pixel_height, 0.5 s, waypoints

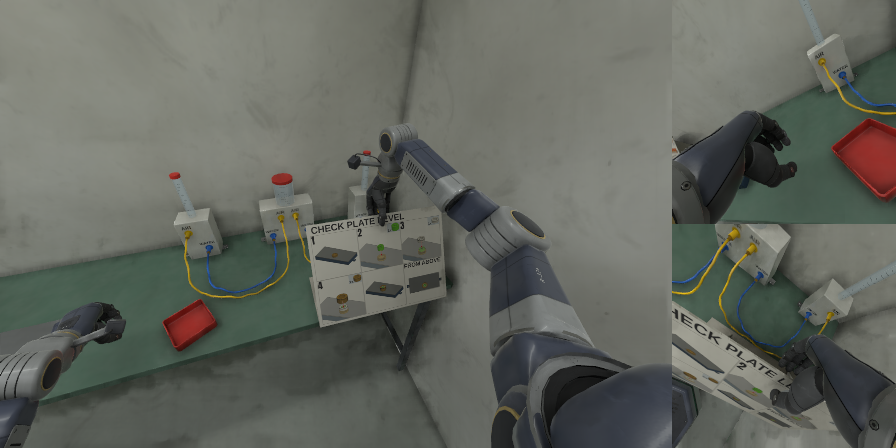R 124 415 564, 11 91 -41, -23 42 88, 36, tips 15 21 124, 21 72 125, 4 73 125, -12 74 121, -28 76 110. L -528 543 303, -10 94 32, 53 33 -78, 26, tips 15 -26 125, 21 -67 125, 4 -67 125, -13 -68 121, -27 -69 109. Base. Camera 664, 0 61 79, 100 0 0

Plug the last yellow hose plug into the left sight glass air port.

R377219250500500500486t500507500i500492500m500490500r500490500l501491500 L114326122500500500500t500500500i500500500m500500500r500500500l500500500 B500500500
